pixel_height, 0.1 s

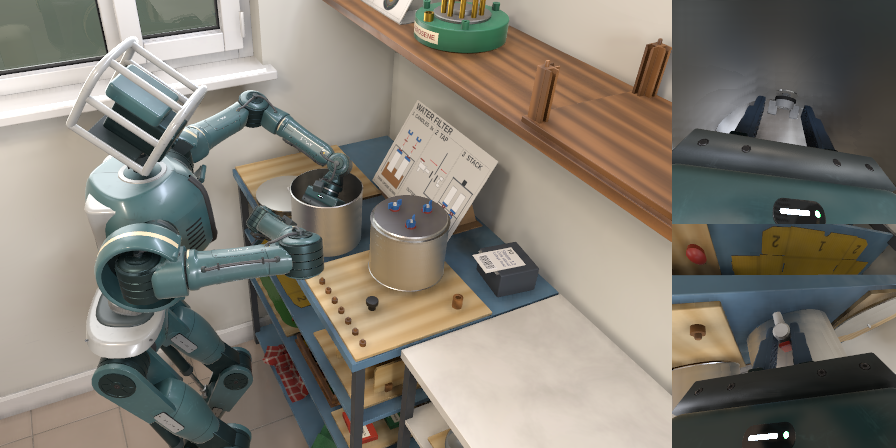R -110 1057 1362, 34 76 56, -74 -15 65, 19. L -72 1054 1406, -41 79 -46, -76 -2 65, 51. Base. Camera 1108, 0 59 81, 100 0 0

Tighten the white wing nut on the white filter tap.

R294242051500500500481 L309229061501500499500 B500500500
